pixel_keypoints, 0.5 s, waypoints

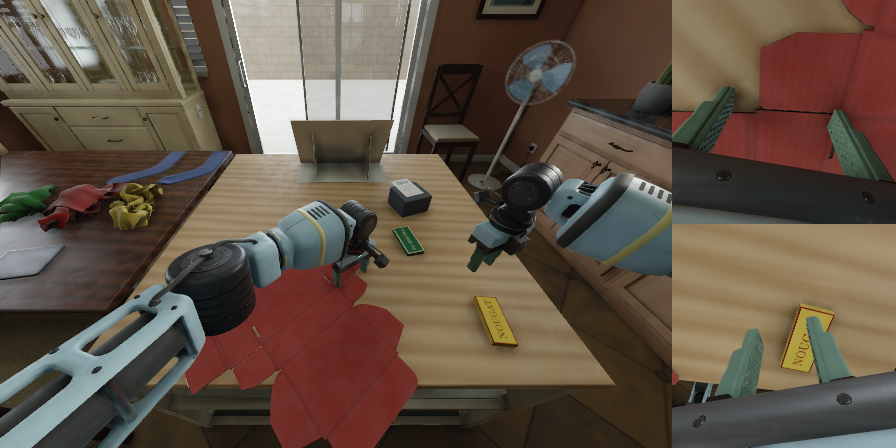R 343 91 529, 1 75 66, 92 -26 28, 40. L 42 148 646, -3 76 65, -83 34 -43, 84. Base. Head 0 42. Camera 558, 0 -74 -67

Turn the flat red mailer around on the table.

R667499509633559515651552501 L512538518497595509521565521 B500500500 E499500
